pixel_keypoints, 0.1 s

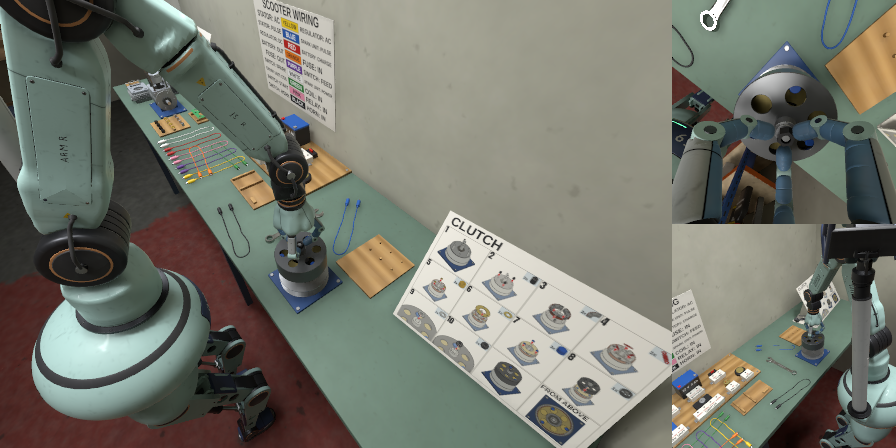R -90 56 758, 1 68 73, 82 41 -40, 23, tips 0 -20 132, 17 10 132, -16 9 132. Base. Camera 736, -2 -68 -73

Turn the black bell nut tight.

R457480500456532491469533509t500500500i499499500m500500500 B500500500
